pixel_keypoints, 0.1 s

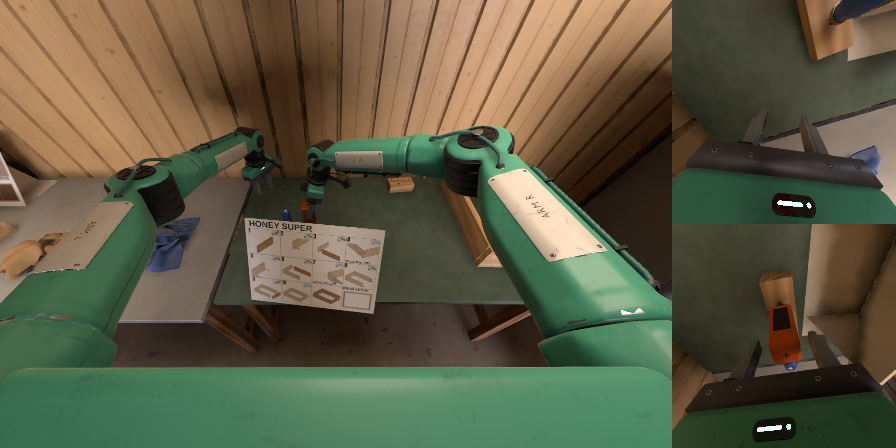R -89 -60 780, -26 62 74, 2 77 -64, 70. L -278 -136 884, -1 64 76, -50 66 -56, 48. Base. Head 0 50. Camera 1578, 0 -64 -77

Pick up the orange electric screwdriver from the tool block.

R478446537473469532472497534 L420408500422454500434439500 B500500500
